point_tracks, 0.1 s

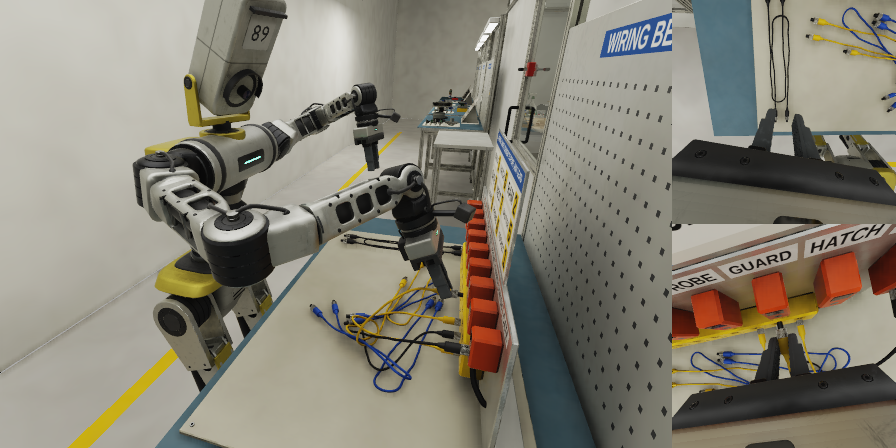R 196 116 672, 42 88 22, -30 37 -88, 14. L 114 -177 1138, 16 94 29, -50 33 -80, 24. Base. Camera 530, 0 -92 -38
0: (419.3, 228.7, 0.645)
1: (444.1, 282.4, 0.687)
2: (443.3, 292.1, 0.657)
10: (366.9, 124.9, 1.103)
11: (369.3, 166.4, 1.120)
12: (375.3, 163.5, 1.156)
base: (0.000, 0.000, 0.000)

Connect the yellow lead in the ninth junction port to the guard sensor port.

0: (420.4, 228.8, 0.644)
1: (444.9, 284.4, 0.680)
2: (444.5, 290.2, 0.662)
10: (366.9, 124.9, 1.103)
11: (369.3, 166.5, 1.120)
12: (375.3, 163.5, 1.156)
